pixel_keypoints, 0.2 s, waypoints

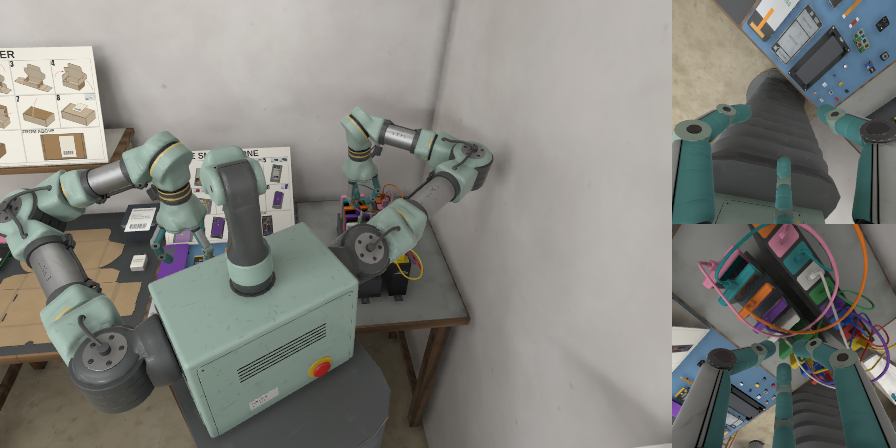R 69 -70 1238, 5 73 69, 40 61 -68, 23, tips 0 -19 147, 17 10 147, -17 10 147. L -308 60 935, -1 75 66, 15 -65 75, 81, tips 0 48 146, 42 -24 146, -42 -25 147. Base. Camera 1002, 2 -75 -66

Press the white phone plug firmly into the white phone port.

R527413509521461503528471509t500499500i500500500m500500500 L344475500365515503346567497t500500500i500500500m500500500 B500500500
